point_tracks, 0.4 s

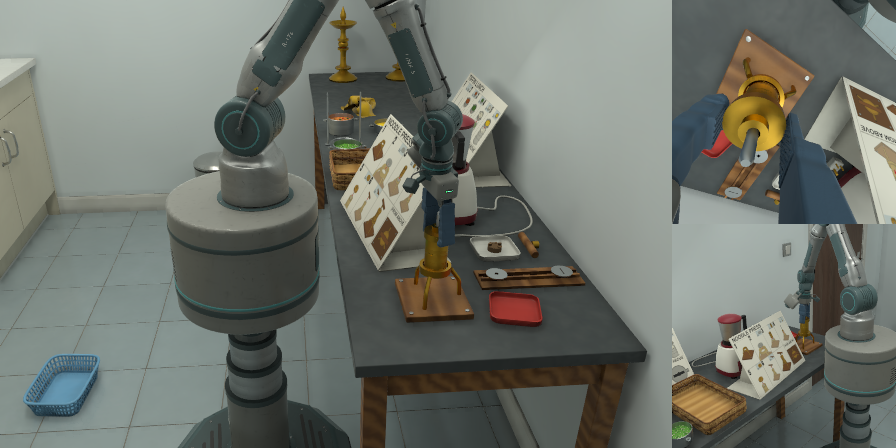R 211 7 1419, 1 84 55, -34 -51 79, 58. Base. Camera 825, -1 -89 -45
0: (434.5, 178.7, 1.353)
1: (438.8, 235.7, 1.388)
2: (422.7, 217.5, 1.450)
base: (0.000, 0.000, 0.000)

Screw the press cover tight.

0: (440.4, 178.3, 1.356)
1: (435.8, 234.5, 1.392)
2: (445.4, 219.6, 1.442)
